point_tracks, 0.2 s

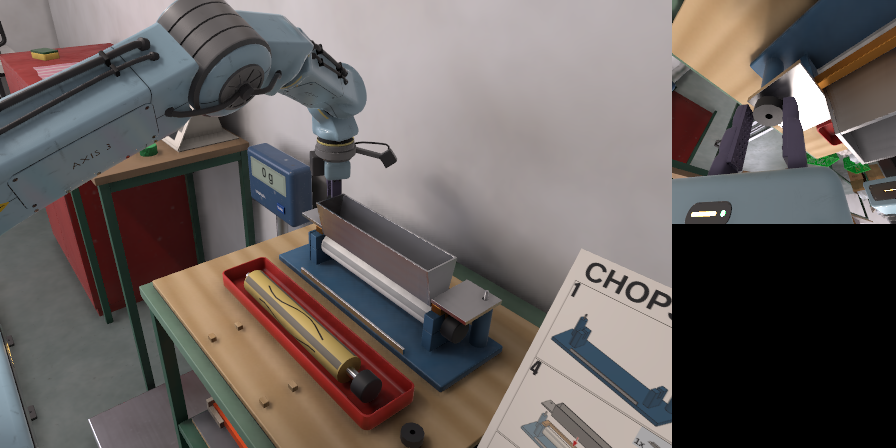R -1 -40 924, 0 87 49, 20 48 -86, 31. Base. Camera 533, 1 -87 -49
0: (334.5, 136.7, 0.866)
1: (331.8, 194.4, 0.946)
2: (337.4, 207.0, 0.902)
base: (0.000, 0.000, 0.000)

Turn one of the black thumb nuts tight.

0: (332.9, 136.5, 0.867)
1: (333.0, 197.9, 0.934)
2: (332.9, 202.9, 0.916)
